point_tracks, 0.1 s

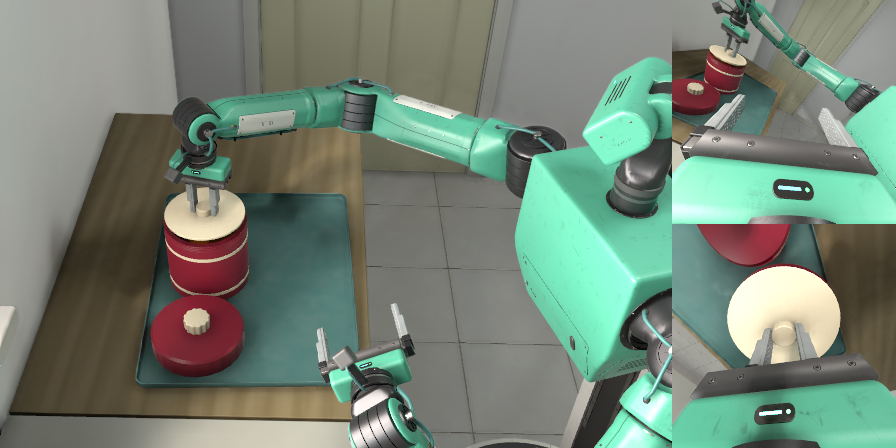R -267 -34 1679, -3 75 66, -97 -18 16, 33. L 36 156 1277, -13 -59 80, 94 -33 -9, 110. Base. Camera 2169, 4 -75 -66
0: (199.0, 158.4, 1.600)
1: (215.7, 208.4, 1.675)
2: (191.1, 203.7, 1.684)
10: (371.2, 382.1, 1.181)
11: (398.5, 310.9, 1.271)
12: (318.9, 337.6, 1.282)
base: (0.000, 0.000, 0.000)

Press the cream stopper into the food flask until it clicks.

0: (198.9, 160.1, 1.604)
1: (213.3, 209.5, 1.679)
2: (193.3, 205.7, 1.686)
10: (371.2, 381.9, 1.181)
11: (398.4, 310.7, 1.271)
12: (318.9, 337.5, 1.283)
